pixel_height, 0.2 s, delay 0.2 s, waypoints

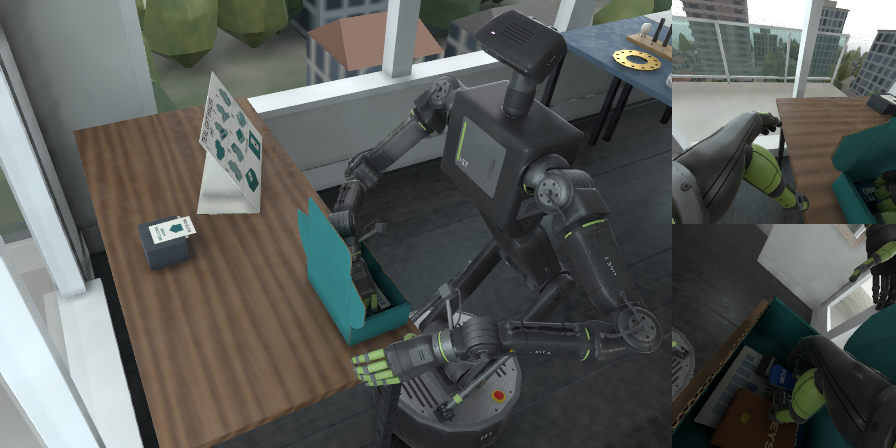R 105 1109 934, -1 100 -1, 42 -1 -91, 25, tips 16 19 107, 17 75 107, 6 43 74, -10 40 66, -21 39 60. L 126 968 694, -44 73 52, 83 10 55, 96, tips 15 17 120, 21 -110 121, 4 -111 123, -12 -111 119, -28 -108 100. Base. Camera 1134, 2 66 75, 100 -3 0

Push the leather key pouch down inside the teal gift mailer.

R361304024500501500501t499500499i499500500m500501499r500500500l500500500 L385344162511507498500t501501500i500499500m500499500r500501500l499500500 B500500500
